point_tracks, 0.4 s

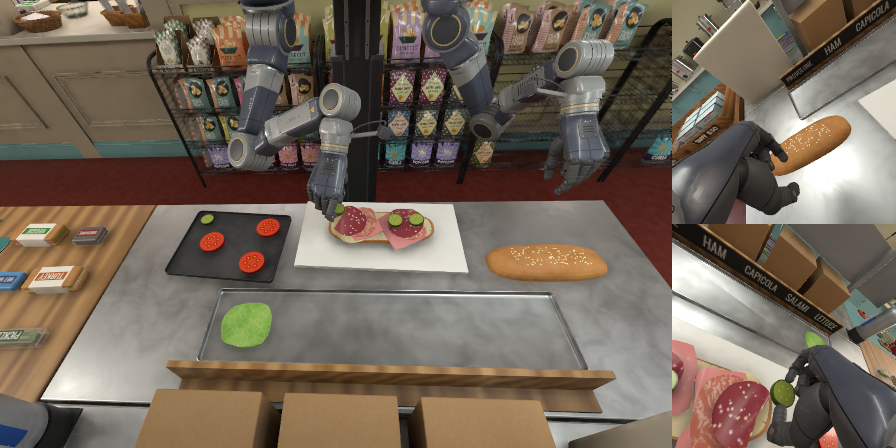R 1 -29 728, 5 66 75, -29 73 -62, 19, tips 17 23 106, 17 69 107, 6 44 73, -10 41 65, -21 39 59. L 470 -90 671, 5 67 74, -4 -74 67, 18, tips 15 -24 124, 15 -69 125, 6 -43 74, -10 -40 66, -21 -39 60. Base. Camera 617, -5 -67 -74
0: (332.3, 170.0, 0.638)
1: (337.6, 204.8, 0.740)
2: (332.8, 216.4, 0.716)
3: (0.017, 0.023, 0.106)
4: (0.017, 0.069, 0.107)
5: (0.006, 0.044, 0.073)
6: (-0.010, 0.041, 0.065)
7: (-0.021, 0.039, 0.059)
10: (583.5, 131.6, 0.582)
11: (549.0, 175.5, 0.683)
12: (557.8, 186.8, 0.658)
13: (0.015, -0.024, 0.124)
14: (0.015, -0.069, 0.125)
15: (0.006, -0.043, 0.074)
16: (-0.010, -0.040, 0.066)
17: (-0.021, -0.039, 0.060)
base: (0.000, 0.000, 0.000)

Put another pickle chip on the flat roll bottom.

0: (368.3, 175.6, 0.662)
1: (368.8, 209.0, 0.763)
2: (365.3, 220.0, 0.739)
4: (0.017, 0.068, 0.107)
6: (-0.010, 0.041, 0.064)
10: (583.8, 131.6, 0.582)
11: (549.2, 175.6, 0.683)
12: (557.9, 186.7, 0.658)
14: (0.015, -0.070, 0.125)
16: (-0.010, -0.040, 0.065)
